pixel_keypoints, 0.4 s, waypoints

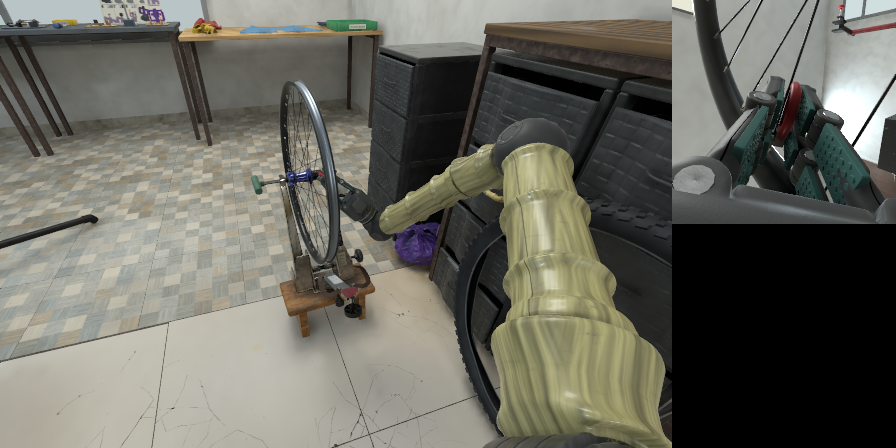R -26 -129 899, -72 -60 -35, -65 76 1, 12. Base. Head -33 36. Camera 1040, 0 -81 -59

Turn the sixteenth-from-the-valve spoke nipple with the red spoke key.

R519471497493426496487436496 B500500500 E501500
